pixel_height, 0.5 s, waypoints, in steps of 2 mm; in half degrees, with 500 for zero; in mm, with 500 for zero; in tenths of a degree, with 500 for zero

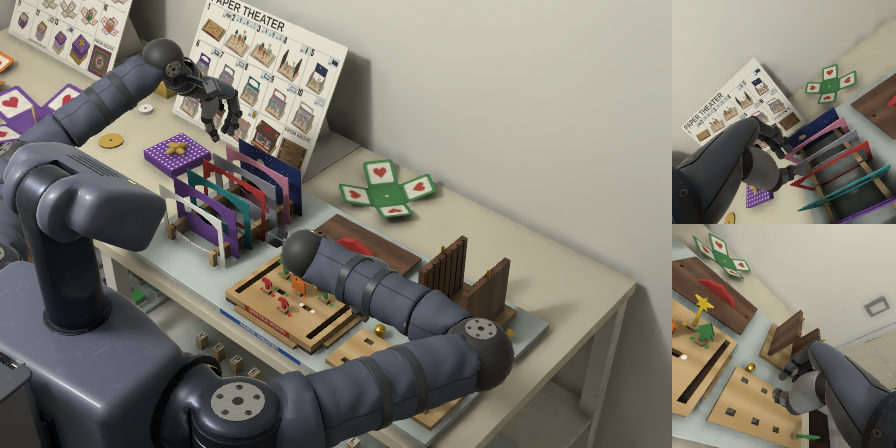R 50 1135 1194, 17 98 -4, 73 -10 68, 5, tips 15 33 124, 16 61 126, 7 43 74, -10 40 66, -22 39 59. L -224 1055 1603, 0 100 0, -66 0 -75, 16, tips 15 -31 124, 23 -63 125, 6 -62 125, -10 -40 66, -21 -39 59. Base. Camera 2066, 0 62 78, 100 1 0

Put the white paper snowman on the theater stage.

R439347456489500492501t500500500i500501500m500500500r500500500l500500500 L221131505500500500499t500500500i501500500m500501500r499500500l500500500 B500500500
